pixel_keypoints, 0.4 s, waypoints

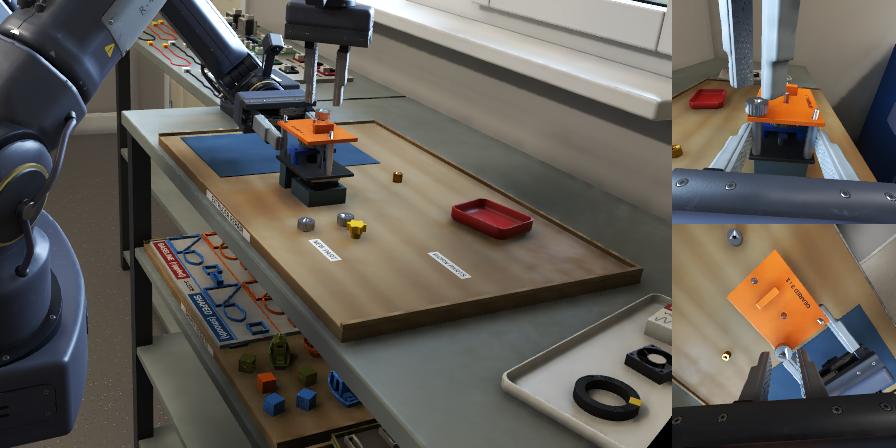R -16 -176 1098, -8 92 38, -99 -13 9, 27. L -48 -118 1111, 44 50 -75, -89 11 -45, 65. Camera 405, 8 -92 -39

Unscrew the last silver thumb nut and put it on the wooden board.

R493191505503326505469320505 L433322501440375503489370499
